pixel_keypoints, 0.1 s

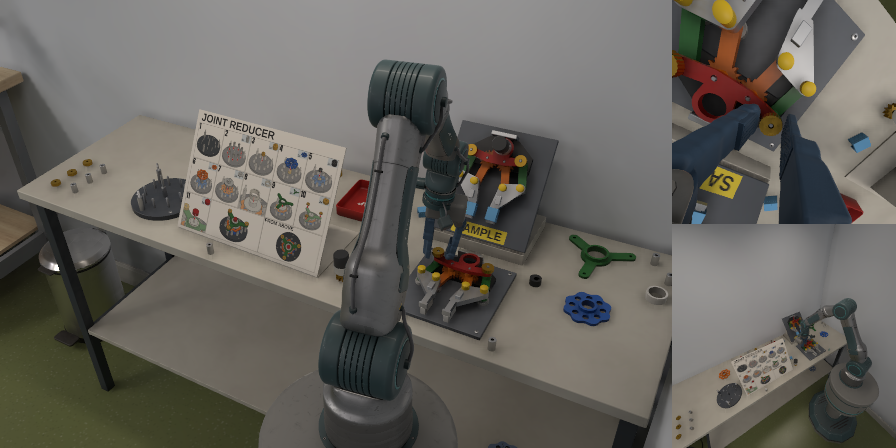R 212 59 1600, -4 80 60, -98 -16 14, 31. Base. Camera 1911, -5 -81 -59

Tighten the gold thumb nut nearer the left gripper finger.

R600474499604539503583544490
